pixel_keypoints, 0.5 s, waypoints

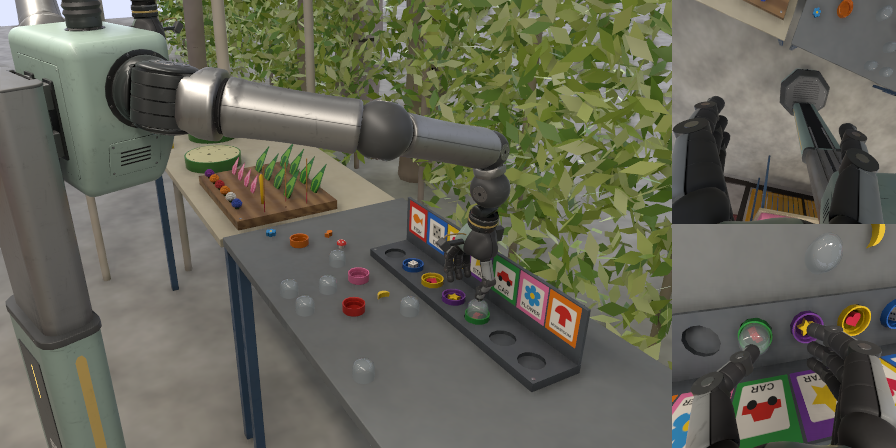R 287 126 1338, -6 84 54, -43 -51 75, 56, tips 0 -38 146, 23 34 147, 0 35 147, -23 35 147. L -440 -347 1503, 2 91 42, 69 29 -67, 126, tips 0 76 145, 23 -74 147, 0 -74 147, -23 -74 147. Base. Camera 780, -2 -90 -43

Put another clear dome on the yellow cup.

R578551413584645407562610417t500500499i500502500m500502500r500502500 L312209500 B500500500
